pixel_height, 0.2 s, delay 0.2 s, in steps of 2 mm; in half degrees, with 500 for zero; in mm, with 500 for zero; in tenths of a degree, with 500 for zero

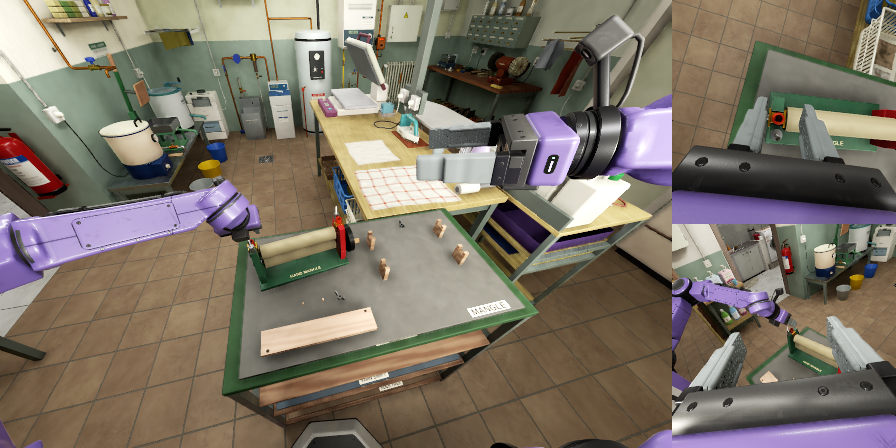R 127 133 277, -88 25 40, 43 5 90, 94. L -241 433 429, -16 84 52, 95 -1 30, 39. Base. Camera 1502, 0 69 72, 100 0 0

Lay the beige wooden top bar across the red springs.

R432150684 L250223556509536496550 B500500500
